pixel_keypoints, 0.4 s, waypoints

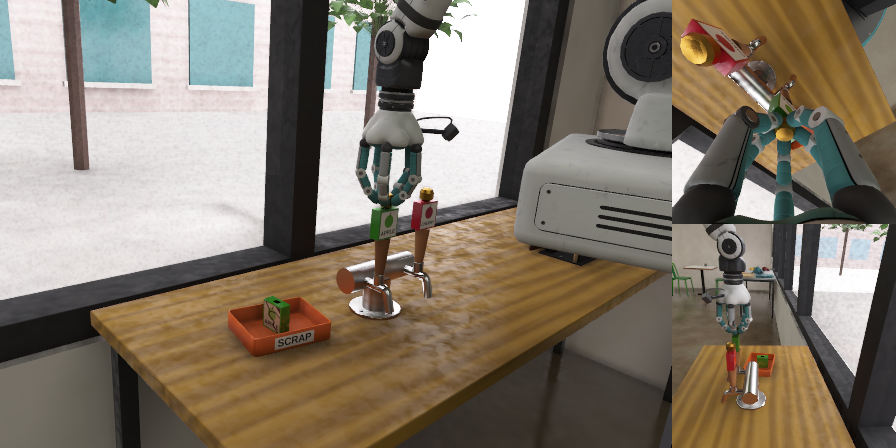R 89 -49 940, -7 96 28, -79 12 -60, 19, tips 0 -16 146, 17 -5 146, 11 15 146, -10 14 146, -16 -6 146. Base. Camera 464, 7 -96 -28

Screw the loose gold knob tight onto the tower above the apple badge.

R556354499557459484542456513t500519488i474508482m479479480r517475479l526513481 B500500500
